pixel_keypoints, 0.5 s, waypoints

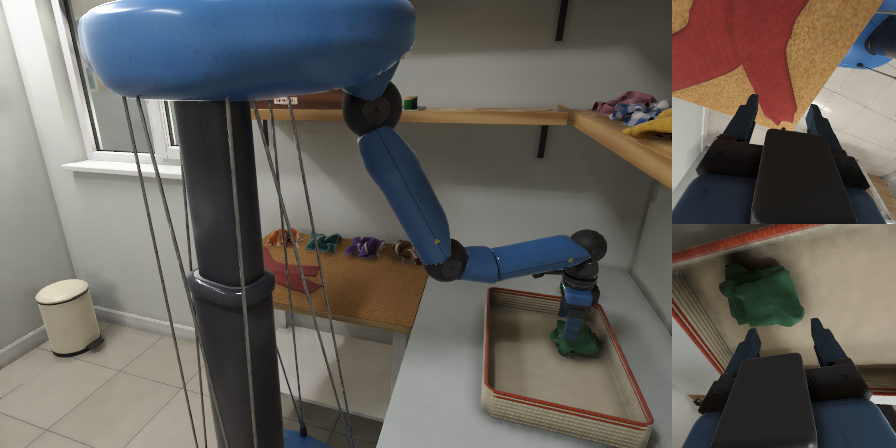R 573 247 1000, 7 88 46, -33 46 -83, 73. L -322 96 1383, 1 94 34, -10 34 -93, 70. Base. Camera 1460, -2 -94 -35

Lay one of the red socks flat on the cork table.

R724561515713600520717639515 L403491500 B500500500
